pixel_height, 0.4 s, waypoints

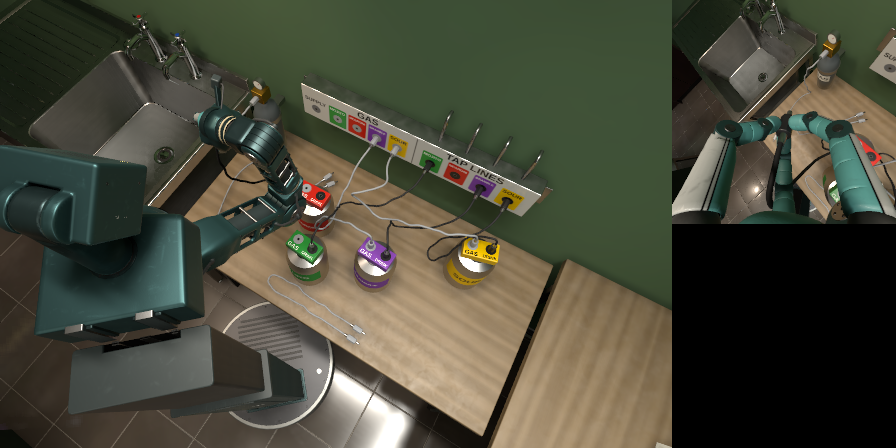R -295 756 587, -36 74 57, 83 53 -17, 12, tips 0 -13 150, 13 8 150, -13 7 150. Base. Camera 1293, -2 91 41, 100 2 0

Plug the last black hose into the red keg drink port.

R215127545501496500535t500538468i457475452m544474449 B500500500
